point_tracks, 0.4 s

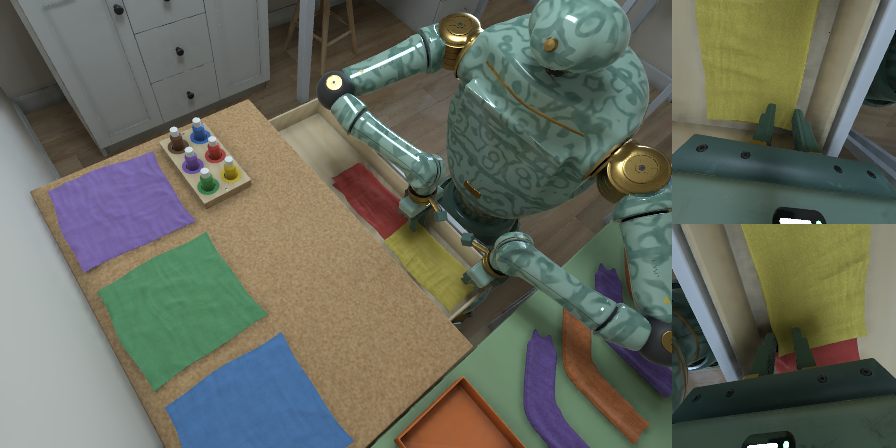R 223 -1 1119, 8 59 81, -79 53 -30, 24. L 344 133 1050, -14 34 93, 79 -53 31, 24. Base. Camera 1636, 11 -52 -85
0: (420.8, 194.4, 1.022)
1: (422.8, 218.4, 1.126)
2: (410.9, 227.0, 1.112)
10: (493.4, 263.5, 0.938)
11: (475.8, 270.2, 1.056)
12: (463.9, 280.0, 1.043)
base: (0.000, 0.000, 0.000)

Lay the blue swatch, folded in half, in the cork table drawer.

0: (423.6, 184.9, 0.985)
1: (425.2, 211.1, 1.088)
2: (413.0, 219.8, 1.074)
10: (500.1, 257.4, 0.900)
11: (480.7, 265.0, 1.019)
12: (468.4, 275.1, 1.005)
